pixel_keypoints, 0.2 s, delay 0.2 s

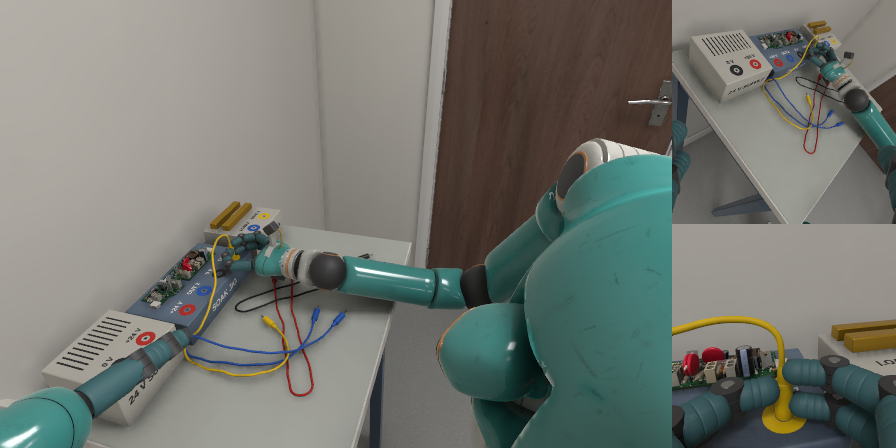R -226 52 904, -89 -16 42, 44 -48 76, 3, tips 0 -11 130, 12 7 131, -12 10 131. L -192 143 346, -7 10 99, 79 -60 12, 126, tips 0 75 145, 12 -74 147, -12 -74 147. Base. Camera 574, -3 -86 -51

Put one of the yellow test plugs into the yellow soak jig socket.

R440553501388542494399529507t500491501i500512500m500509500 L159859502339676501187848501 B500500500
